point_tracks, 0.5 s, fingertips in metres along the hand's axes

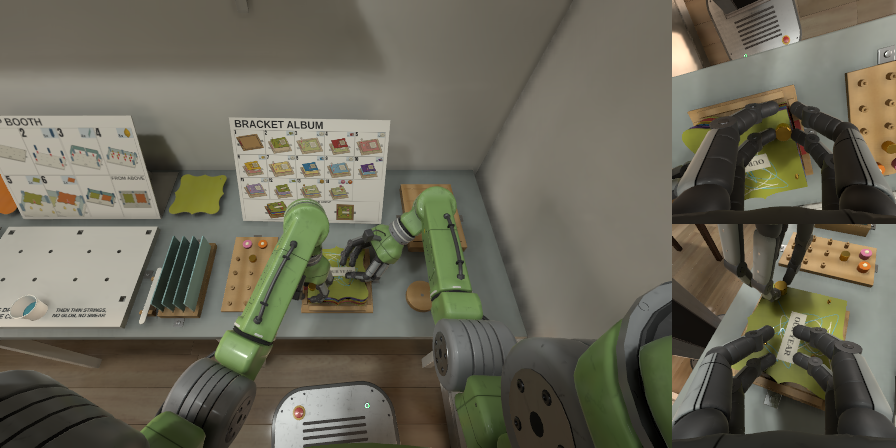R 40 112 766, -67 58 47, -34 -79 51, 20, tips 19 -18 147, 18 18 147, -18 18 146, -18 -18 146. L -63 161 744, -3 65 76, -96 -22 15, 12, tips 18 14 146, 18 -14 146, -18 -16 147, -18 16 147. Base. Head -5 57. Camera 780, 0 -55 -84
0: (386.6, 240.9, 0.710)
1: (353.8, 274.4, 0.756)
2: (348.1, 260.7, 0.776)
3 thumb: (0.019, -0.018, 0.147)
4 index: (0.018, 0.018, 0.147)
5 middle: (-0.018, 0.018, 0.146)
6 ring: (-0.018, -0.018, 0.146)
10: (307.3, 262.1, 0.652)
11: (302.8, 287.7, 0.746)
12: (315.2, 291.0, 0.741)
13 thumb: (0.018, 0.014, 0.146)
14 index: (0.018, -0.014, 0.146)
15 middle: (-0.018, -0.016, 0.147)
16 ring: (-0.018, 0.016, 0.147)
base: (0.000, 0.000, 0.000)
head: (-0.088, 0.994)

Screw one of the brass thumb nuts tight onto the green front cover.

0: (386.2, 242.5, 0.714)
1: (353.8, 276.0, 0.760)
2: (348.0, 262.3, 0.780)
4 index: (0.018, 0.018, 0.146)
5 middle: (-0.018, 0.022, 0.148)
6 ring: (-0.018, -0.020, 0.149)
10: (307.4, 262.3, 0.654)
11: (301.7, 286.3, 0.749)
12: (313.1, 292.2, 0.741)
15 middle: (-0.018, -0.008, 0.144)
16 ring: (-0.018, 0.007, 0.144)
